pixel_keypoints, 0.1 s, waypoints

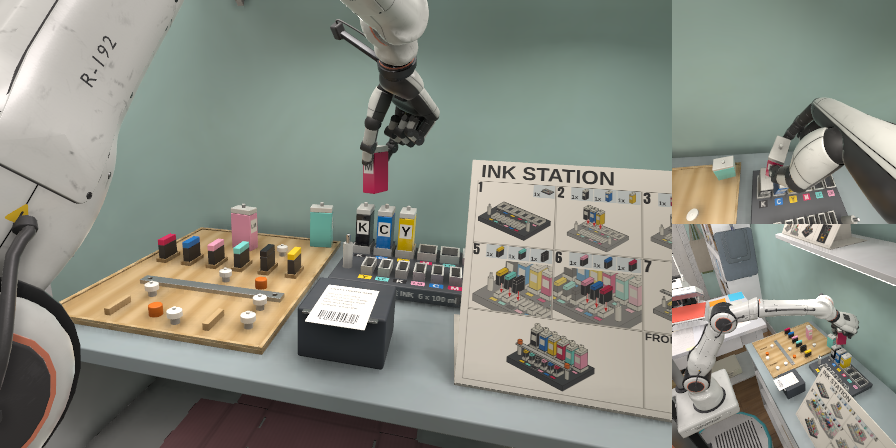R 87 -143 898, -28 83 48, 65 -20 73, 27, tips 21 33 177, 21 99 178, 9 64 89, -15 61 79, -31 59 72. Base. Camera 347, 2 -96 -28

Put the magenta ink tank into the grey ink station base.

R613322480584410470587406465t500510499i501490498m500500500r500501500l501499500 B501499500
